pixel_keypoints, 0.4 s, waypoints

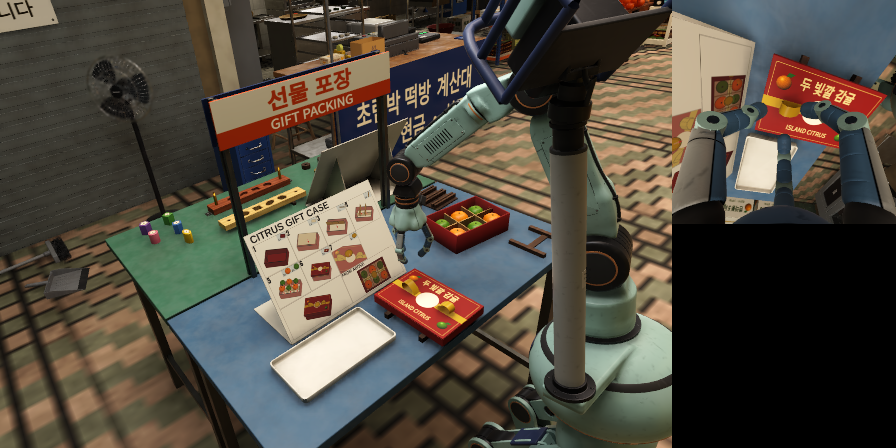R 196 77 1261, 12 86 50, 47 40 -79, 44, tips 0 -30 147, 26 15 147, -26 15 147. Base. Camera 877, -9 -85 -52

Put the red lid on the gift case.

R564500501558552499577566498t500500500i500500500m500500500 B500500500
